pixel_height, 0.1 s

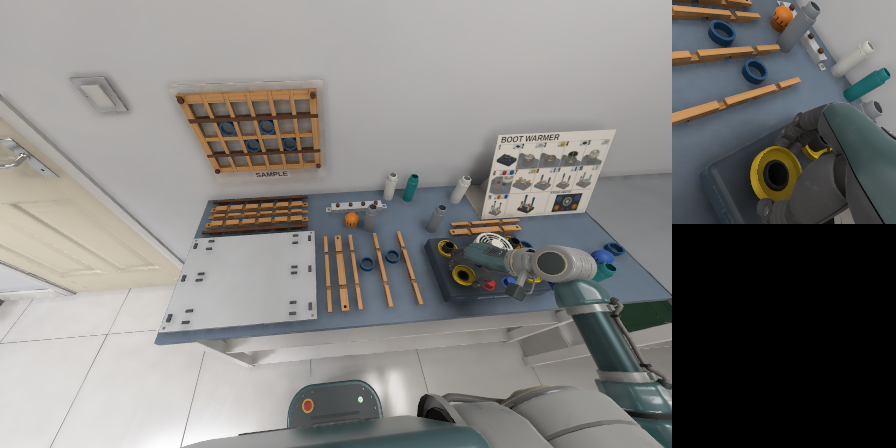R 355 577 280, 0 100 0, -58 0 82, 51, tips 15 12 124, 24 77 126, 6 78 125, -11 42 56, -22 42 51. Base. Camera 668, 0 78 62, 100 0 0

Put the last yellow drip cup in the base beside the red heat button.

R461275078500500500485t500512499i499494499m500494499r500500500l501499501 B500500500
